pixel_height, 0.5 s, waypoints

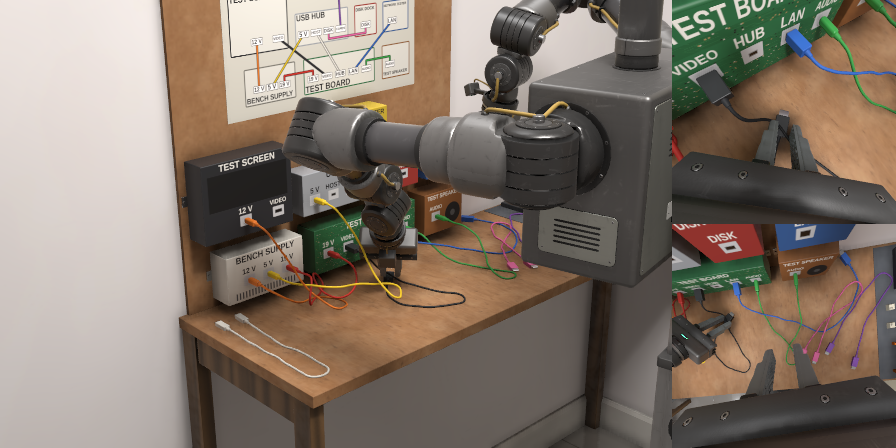R 279 564 1842, -19 97 18, 70 0 72, 26. L 91 754 1775, 6 81 58, 99 1 -12, 18. Base. Camera 780, -1 35 94, 100 2 0

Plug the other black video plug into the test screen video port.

R481166216500500500500 L390276009499500500499
